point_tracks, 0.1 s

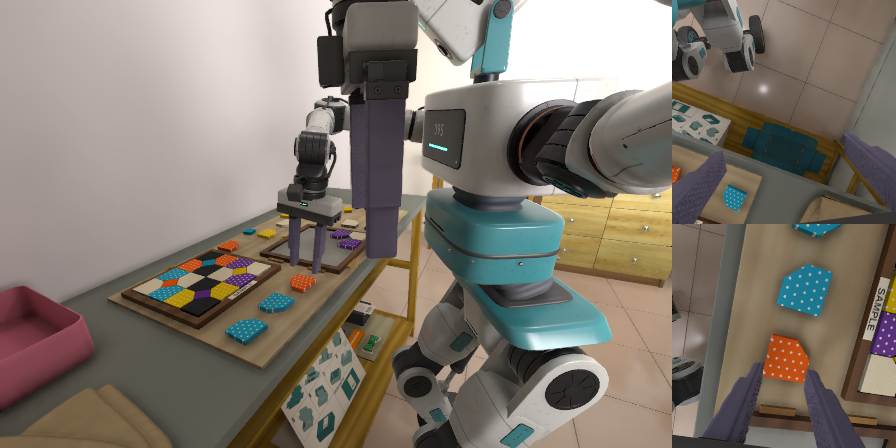R -70 89 680, -10 91 41, -91 -25 33, 45. L 34 -9 307, 3 94 34, 3 34 -94, 128. Base. Camera 1180, -4 -94 -34
0: (307.7, 213.8, 0.630)
1: (317.1, 266.7, 0.669)
2: (291.8, 258.2, 0.690)
10: (369.1, 86.4, 0.266)
11: (381.3, 243.8, 0.238)
12: (360.5, 195.8, 0.377)
base: (0.000, 0.000, 0.000)

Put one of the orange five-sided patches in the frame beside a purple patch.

0: (305.0, 219.0, 0.624)
1: (313.6, 272.6, 0.661)
2: (289.8, 262.3, 0.687)
10: (369.1, 86.3, 0.266)
11: (381.3, 243.7, 0.238)
12: (360.5, 195.6, 0.377)
